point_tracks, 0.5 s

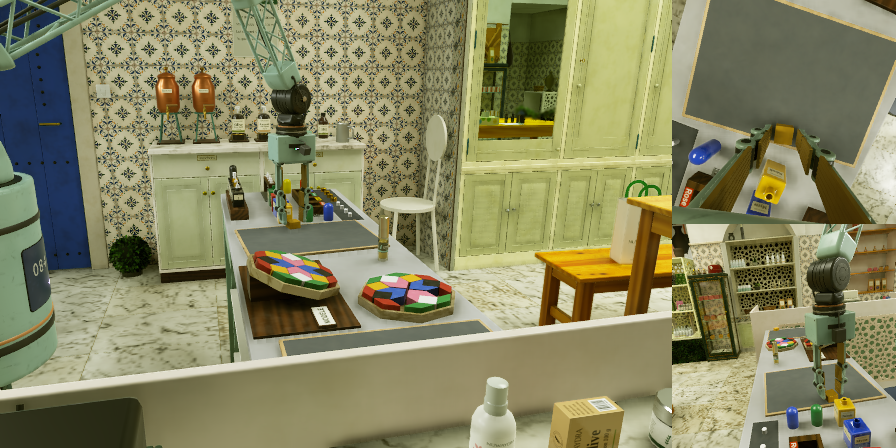R -129 -28 1600, -1 96 27, -88 12 -45, 49. Camera 1204, 1 -96 -27
0: (291.2, 173.9, 1.567)
1: (302.3, 212.2, 1.615)
2: (281.2, 214.8, 1.584)

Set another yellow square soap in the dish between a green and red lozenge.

0: (291.3, 174.0, 1.568)
1: (294.9, 213.2, 1.604)
2: (288.8, 214.0, 1.595)
